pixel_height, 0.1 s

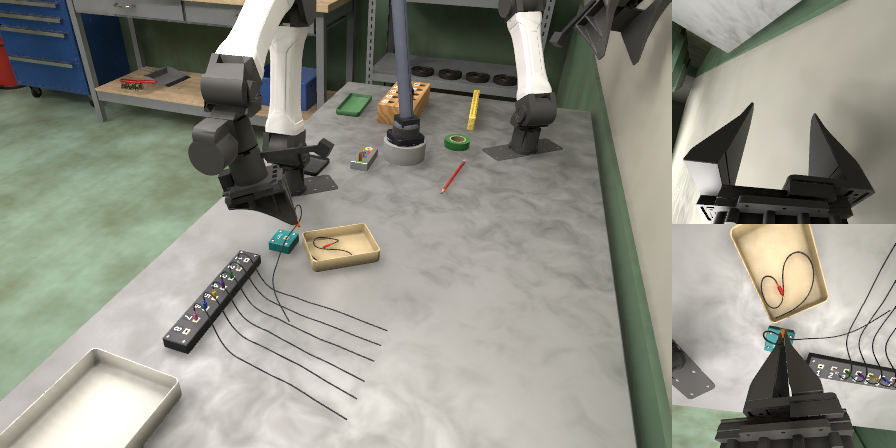R -70 477 732, 25 96 -8, 7 -10 -99, 3. L 499 245 910, 11 54 -84, 95 18 24, 75. Camera 542, 0 56 83, 100 -1 0

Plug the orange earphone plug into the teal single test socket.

R292216065498484505497 L616054297
